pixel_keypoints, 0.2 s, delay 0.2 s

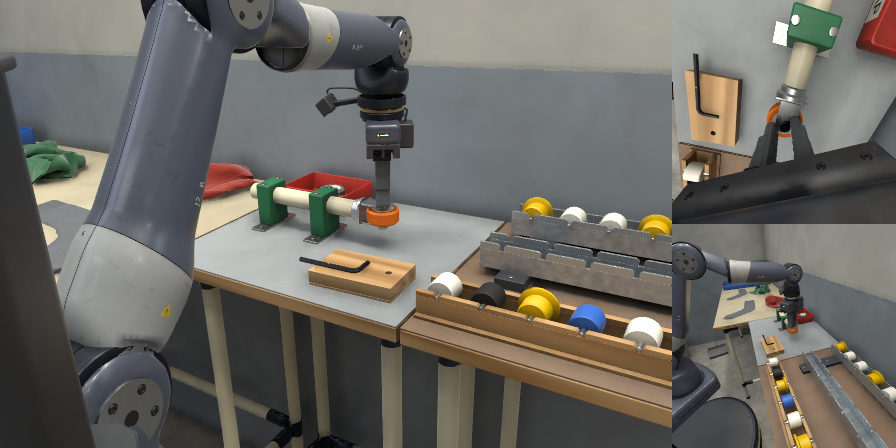R 70 -42 913, 4 93 36, 4 -36 93, 20. Base. Camera 384, -5 -93 -37

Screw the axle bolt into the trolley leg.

R545340502550460513541455489
